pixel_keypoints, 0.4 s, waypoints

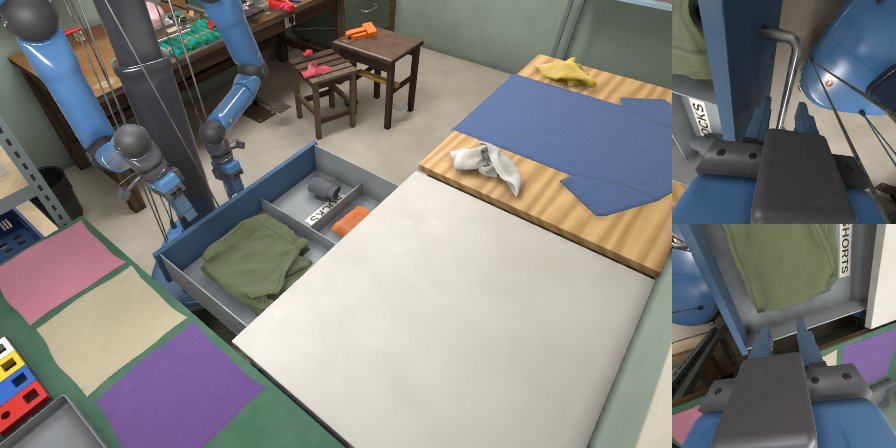R -386 -29 1127, 35 71 61, 70 24 -68, 36. L -331 -106 1463, 21 78 60, -74 -27 61, 36. Base. Camera 1047, -3 -69 -72

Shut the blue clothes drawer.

R323428500 L390415510398458509408462509 B500500500
